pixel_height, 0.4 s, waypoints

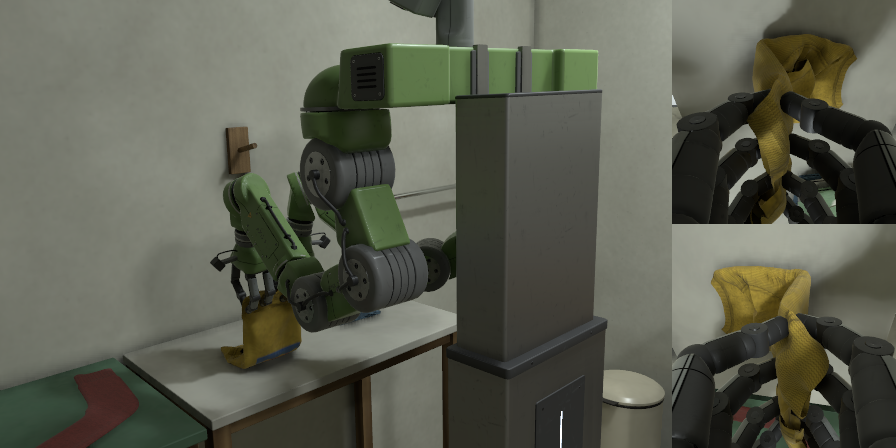R -128 426 1351, -22 97 10, 60 21 -77, 0, tips 19 -3 140, 18 12 146, -18 10 144, -18 -7 143. L -198 425 1298, -4 97 24, -61 -22 77, 0, tips 19 4 141, 18 -11 146, -18 -9 144, -18 7 143. Base. Camera 579, -1 20 98, 100 4 0

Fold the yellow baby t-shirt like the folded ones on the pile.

R276295140490502492500t500517490i500460472m500463474r500534477 L243304140490501492500t499481489i500541471m500535476r500466477
